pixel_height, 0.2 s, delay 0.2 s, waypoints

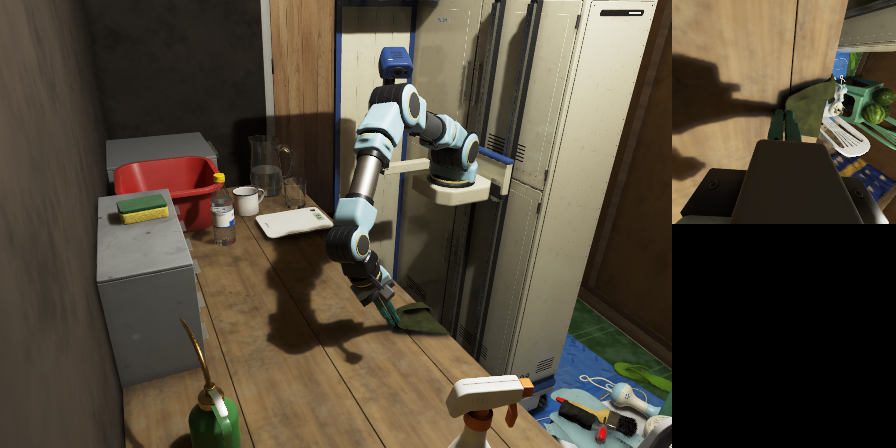R 135 655 880, 44 88 19, 81 -48 32, 3. Camera 676, 0 43 90, 100 -1 0

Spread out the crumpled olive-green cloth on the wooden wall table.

R384321022497500508502
